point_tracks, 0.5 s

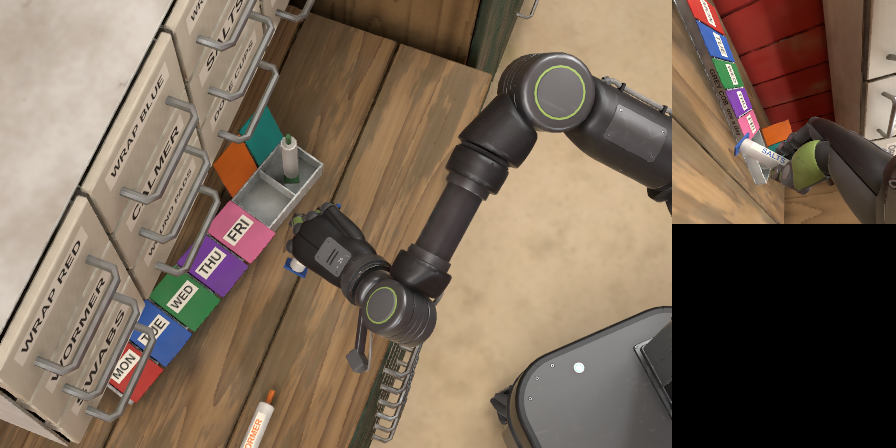R -24 17 1450, 2 -23 97, -84 -52 -11, 14, tips 15 34 113, 25 64 113, 6 66 114, -12 48 56, -26 46 51. Camera 1482, 0 -35 -93
0: (312.9, 260.4, 1.334)
1: (327.4, 243.0, 1.452)
2: (305.0, 229.1, 1.448)
3: (0.015, 0.034, 0.113)
4: (0.025, 0.064, 0.113)
5: (0.006, 0.066, 0.114)
6: (-0.012, 0.048, 0.056)
7: (-0.026, 0.046, 0.051)

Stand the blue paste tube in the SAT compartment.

0: (279.5, 255.5, 1.367)
1: (289.2, 199.3, 1.464)
2: (273.9, 197.3, 1.462)
3: (0.018, 0.049, 0.108)
4: (0.025, 0.061, 0.112)
5: (0.006, 0.059, 0.112)
6: (-0.012, 0.047, 0.056)
